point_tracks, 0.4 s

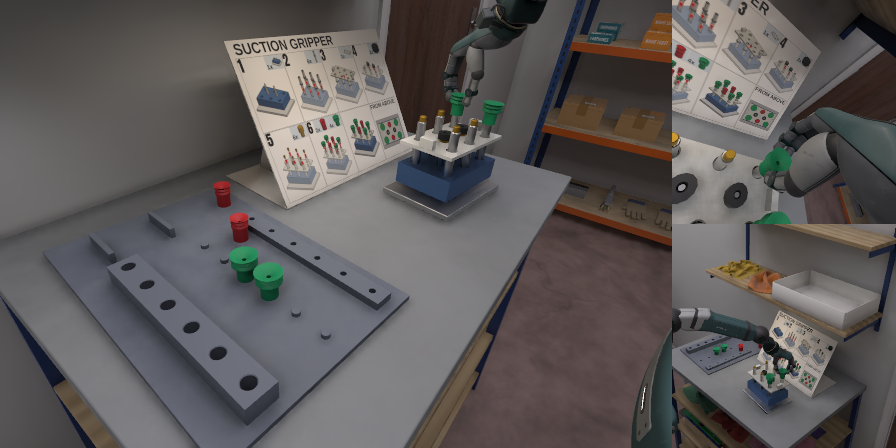R 244 -252 763, -4 84 53, -36 -51 78, 28, tips 16 25 124, 24 67 125, 6 68 125. Base. Camera 365, 5 -84 -54
0: (472.9, 27.2, 0.699)
1: (466.4, 98.1, 0.744)
2: (451.7, 92.1, 0.781)
3: (0.016, 0.025, 0.124)
4: (0.024, 0.067, 0.125)
5: (0.006, 0.068, 0.125)
base: (0.000, 0.000, 0.000)

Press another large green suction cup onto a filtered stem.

0: (473.2, 25.4, 0.697)
1: (464.4, 95.6, 0.748)
2: (454.2, 91.5, 0.774)
3: (0.016, 0.044, 0.119)
4: (0.023, 0.057, 0.123)
5: (0.006, 0.058, 0.122)
